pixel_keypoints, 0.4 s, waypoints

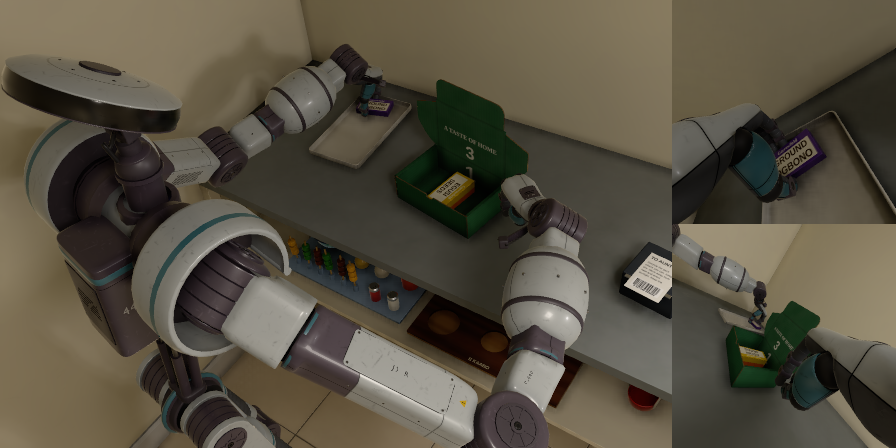R 388 -24 1642, 8 33 94, -20 -92 34, 0, tips 15 54 150, 31 65 154, 3 66 156. L 99 -359 2211, 2 64 77, -37 72 -59, 52, tips 21 -22 153, 30 -94 155, 6 -94 154. Base. Camera 2215, -15 -69 -71

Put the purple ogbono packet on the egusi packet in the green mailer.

R682451500676490499672474501t501509497i499494498m500496498 L532262491528319493534302489t500492499i500506499m500504499 B500500500
